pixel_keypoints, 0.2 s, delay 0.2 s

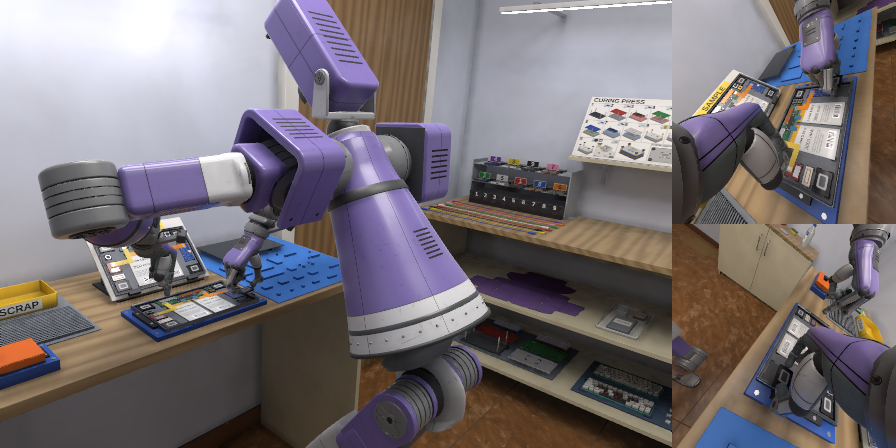R -223 166 1218, 3 95 31, -67 25 -70, 17, tips 17 24 107, 17 68 108, 6 45 66, -10 41 59. L -375 147 1087, -5 96 26, 4 26 -96, 0, tips 21 -44 80, 18 -48 125, 7 -43 74, -10 -40 66. Base. Camera 1316, 5 -97 -25

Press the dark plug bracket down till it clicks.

R405541489412607486405611494t500502499i500495498m500500500r500500500 L328520500t501500500i500499500m500500500r500499500 B500500500
